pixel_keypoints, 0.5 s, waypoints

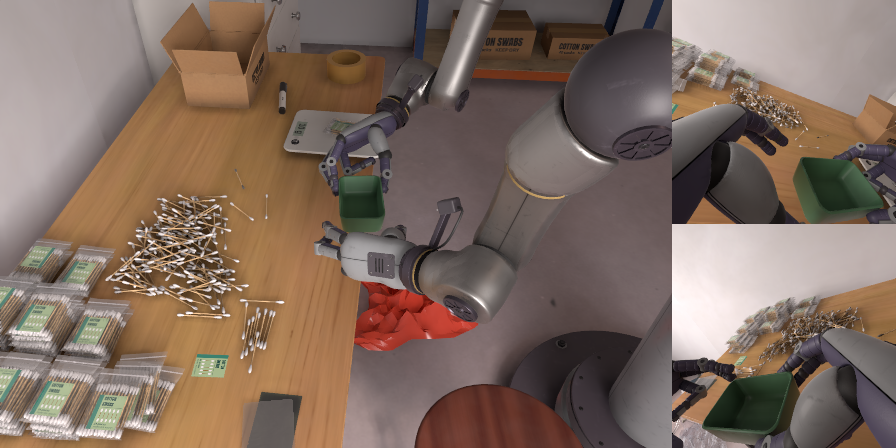R 42 -68 950, 2 95 -30, -100 2 0, 66, tips 17 11 137, 26 95 138, 5 93 138, -11 28 72. L 44 13 850, -2 -23 97, 100 -4 1, 99, tips 16 7 137, 28 -109 138, 6 -109 138, -11 -30 88. Camera 695, -1 -73 -68

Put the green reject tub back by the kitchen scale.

R519343512542432512502433513t501524497i499490500m500487497r500500500 L534547479567511482487516482t501500500i500499500m500499500r500500500
